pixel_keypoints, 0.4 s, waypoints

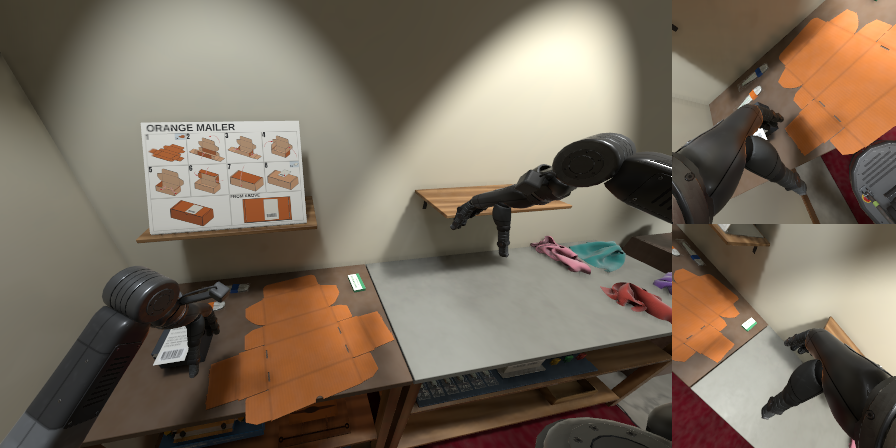R 319 29 505, 0 86 50, -42 -46 79, 96, tips 15 -12 123, 21 106 124, 4 106 125, -13 107 122, -28 104 102. L -288 273 493, 7 97 23, 19 21 -96, 96, tips 15 12 123, 21 -106 124, 4 -106 125, -13 -107 122, -28 -104 102. Base. Head -25 29. Camera 1455, 0 -86 -50

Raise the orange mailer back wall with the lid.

R659443502665539502618500502 L346636490343747476368683483 B500500500
